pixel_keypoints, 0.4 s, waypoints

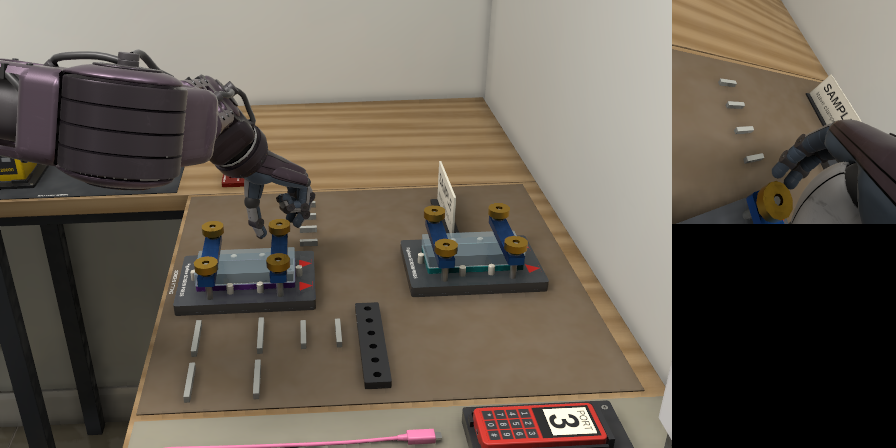R -73 -1 994, 2 88 48, 77 -32 55, 37, tips 12 14 104, 20 64 105, 5 64 105, -8 34 56, -18 33 50. Base. Camera 537, -2 -88 -48

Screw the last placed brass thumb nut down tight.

R437365501429510497453485503t501506500i499497500m500497499r500500499l500500500 B500500500
